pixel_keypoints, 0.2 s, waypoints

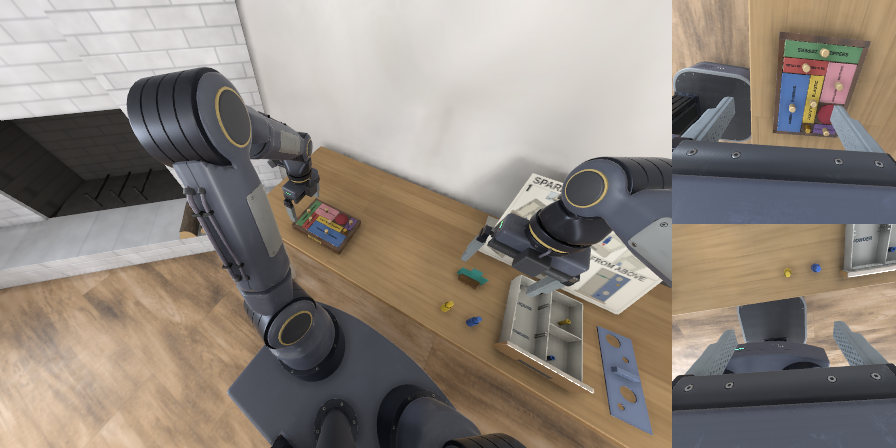R 312 91 429, 0 58 81, 80 48 -34, 110. L -100 -61 728, 0 58 82, 54 -69 49, 110. Camera 737, 0 -58 -82

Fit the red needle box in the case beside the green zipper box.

done
